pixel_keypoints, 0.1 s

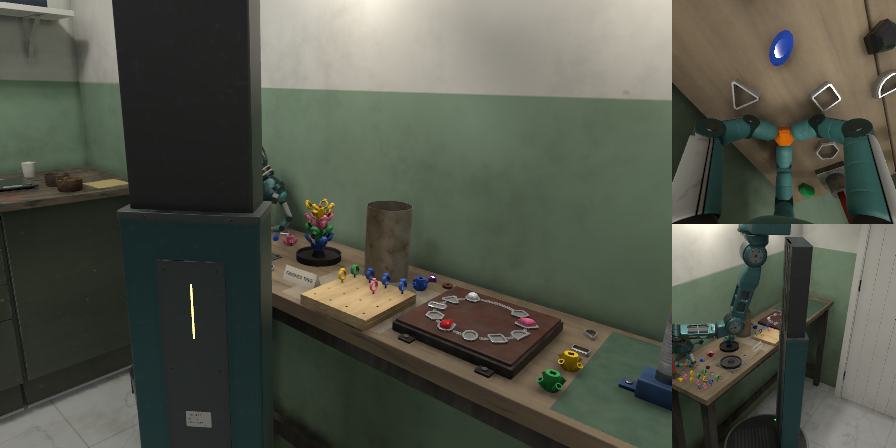R -192 23 1415, -3 96 27, -98 -8 19, 18, tips 0 -17 136, 15 9 136, -15 9 136. Base. Camera 1254, 3 -96 -27

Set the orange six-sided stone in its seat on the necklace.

R432451500436511501430510499t500502499i496498498m503498498 B500500500
